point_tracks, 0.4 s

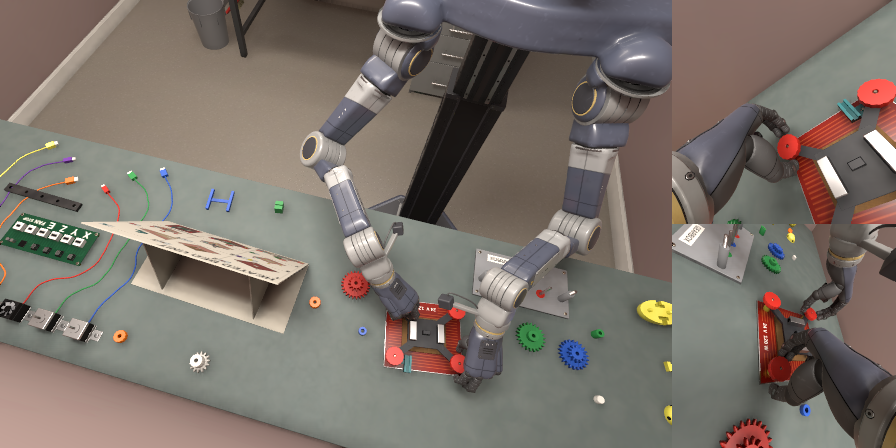R 148 195 894, -5 47 88, 80 54 -24, 46, tips 15 16 124, 24 77 125, 7 78 125, -10 41 63, -21 39 57. L 286 320 830, -5 47 88, 12 -88 47, 47, tips 15 -16 124, 23 -77 126, 6 -78 125, -10 -40 65, -22 -40 58. Base. Camera 921, 3 -47 -88
0: (405.4, 286.9, 0.788)
1: (383.5, 293.9, 0.902)
2: (406.2, 310.0, 0.886)
3: (0.015, 0.016, 0.124)
4: (0.024, 0.077, 0.125)
5: (0.007, 0.078, 0.125)
6: (-0.010, 0.041, 0.063)
7: (-0.021, 0.039, 0.057)
10: (480.6, 354.8, 0.724)
11: (459.0, 347.3, 0.846)
12: (460.2, 378.0, 0.815)
13: (0.015, -0.016, 0.124)
14: (0.023, -0.077, 0.126)
15: (0.006, -0.078, 0.125)
16: (-0.010, -0.040, 0.065)
17: (-0.022, -0.040, 0.058)
base: (0.000, 0.000, 0.000)

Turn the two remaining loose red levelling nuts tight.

0: (404.8, 286.8, 0.786)
1: (382.2, 305.2, 0.887)
2: (407.5, 299.1, 0.897)
6: (-0.010, 0.041, 0.065)
7: (-0.021, 0.039, 0.059)
10: (479.9, 355.1, 0.725)
11: (448.3, 351.5, 0.842)
12: (471.6, 374.1, 0.820)
16: (-0.010, -0.040, 0.066)
17: (-0.021, -0.039, 0.059)
